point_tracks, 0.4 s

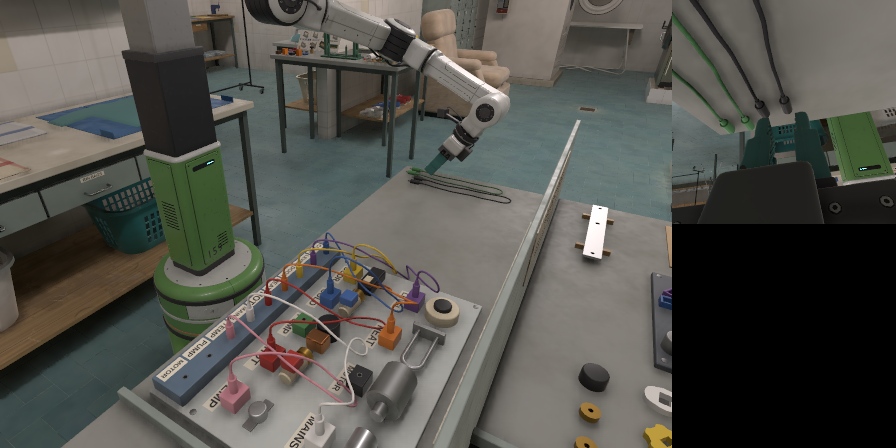R 279 -163 1215, -49 56 67, -52 43 -74, 22. Base. Camera 535, -1 -86 -50
0: (460.2, 137.6, 1.134)
1: (434.1, 164.2, 1.230)
2: (429.0, 169.0, 1.199)
base: (0.000, 0.000, 0.000)

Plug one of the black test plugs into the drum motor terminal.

0: (459.4, 139.4, 1.136)
1: (432.6, 164.9, 1.233)
2: (427.5, 169.7, 1.202)
